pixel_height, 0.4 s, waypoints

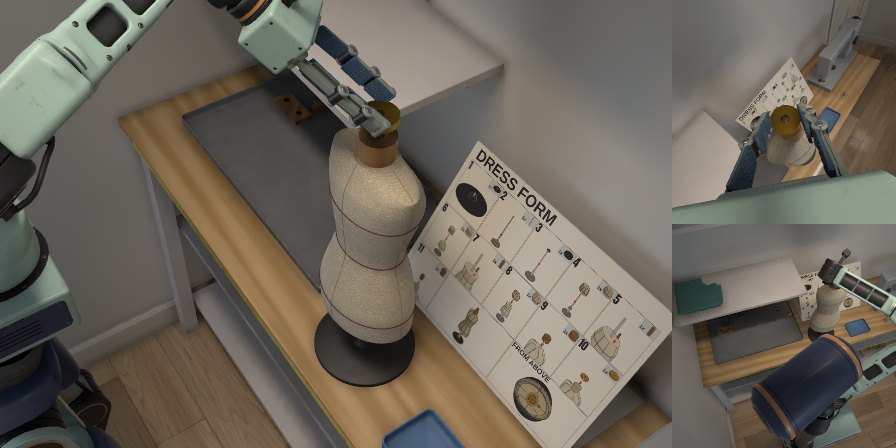R 52 645 760, 71 69 -11, -15 -1 -99, 47. Base. Camera 1168, 1 75 66, 100 -1 0

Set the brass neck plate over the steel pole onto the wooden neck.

R372118500500500500491 B500500500
